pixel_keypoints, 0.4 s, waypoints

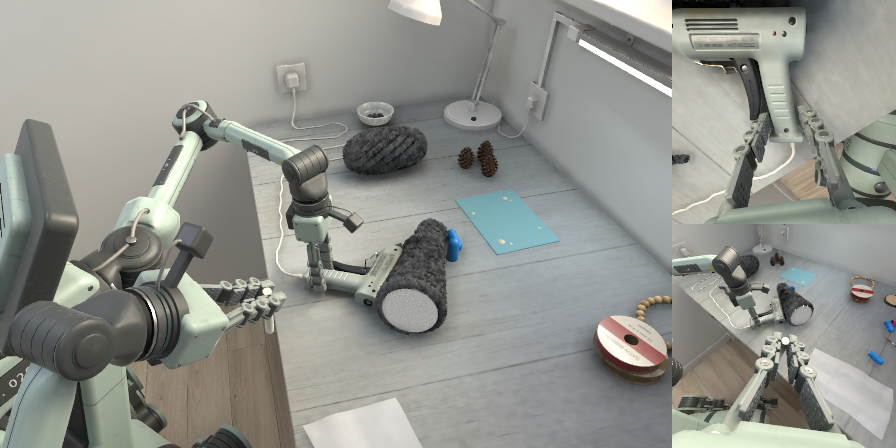R -84 86 581, 49 0 87, 70 59 -40, 9. L -26 95 961, 10 78 62, -23 62 -75, 43. Camera 718, -4 -77 -64

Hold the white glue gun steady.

R352631500423600497434615503 L478503505482592505490558505
